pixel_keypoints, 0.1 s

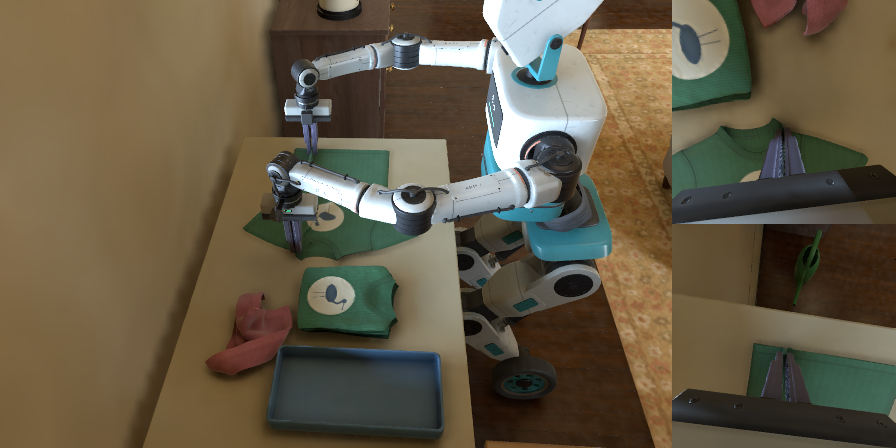R -72 -227 1650, 5 69 72, 100 2 -9, 6. L -102 57 1376, 5 69 72, -100 -2 9, 4. Base. Camera 1790, -5 -70 -72

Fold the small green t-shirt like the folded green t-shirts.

R470326488468377489480377488 L452470485454522485461522486 B500500500
